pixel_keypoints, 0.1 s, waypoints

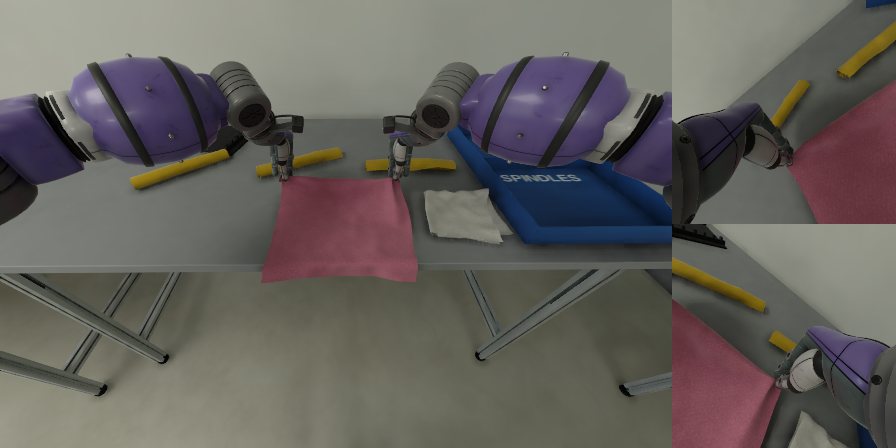R 138 -118 560, 0 70 71, -9 -71 70, 0, tips 14 41 125, 22 50 126, 4 47 125, -13 47 122. L -115 -120 562, 0 70 71, -9 71 -70, 0, tips 14 -39 126, 21 -51 126, 3 -49 126, -13 -47 122. Base. Head 0 46. Camera 1245, 0 -70 -72

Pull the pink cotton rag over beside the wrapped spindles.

R565349548557426546554418544t503510497i498492498m500499500 L444347552451425544453418543t502486496i499509497m501504498r500499500 B500500500 E500499
